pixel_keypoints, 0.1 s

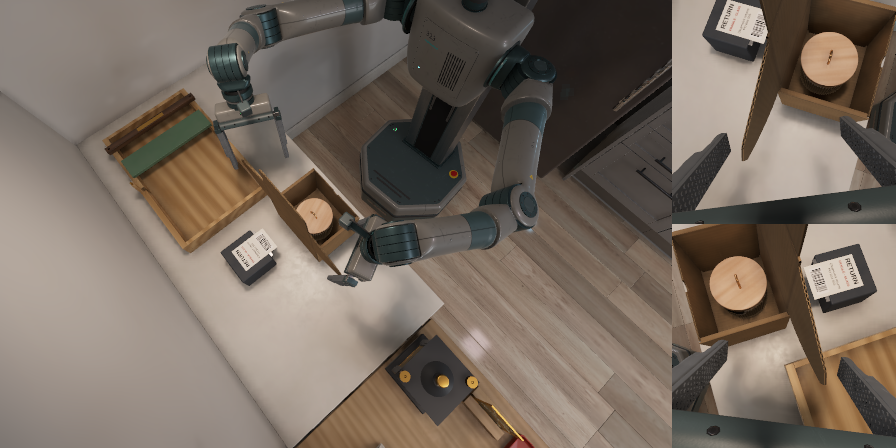R -205 -180 930, 10 63 77, -97 24 -7, 128. L 21 72 846, -33 15 93, 40 -87 28, 128. Base. Camera 1069, -1 -31 -95

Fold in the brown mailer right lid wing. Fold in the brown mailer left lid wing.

R412346506452394506398411506 L526537507518503505494583506 B500500500
